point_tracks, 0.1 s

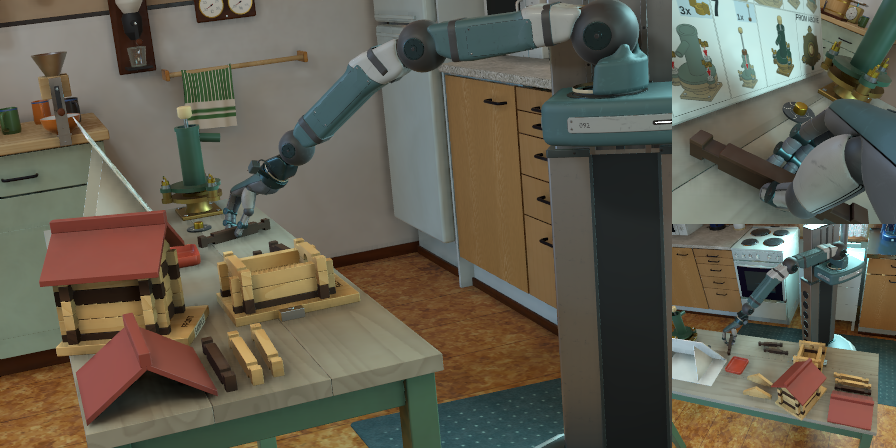R -218 11 2231, -28 96 6, -60 -22 77, 12, tips 15 33 124, 23 60 126, 6 60 125. Base. Camera 550, -11 -96 -24
0: (249.4, 175.0, 2.225)
1: (238.0, 230.0, 2.219)
2: (230.3, 226.7, 2.244)
3: (0.015, 0.033, 0.124)
4: (0.023, 0.060, 0.126)
5: (0.006, 0.060, 0.125)
base: (0.000, 0.000, 0.000)

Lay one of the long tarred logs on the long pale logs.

0: (249.8, 175.9, 2.221)
1: (236.6, 230.3, 2.220)
2: (231.8, 228.2, 2.235)
3: (0.016, 0.044, 0.121)
4: (0.023, 0.054, 0.124)
5: (0.006, 0.055, 0.123)
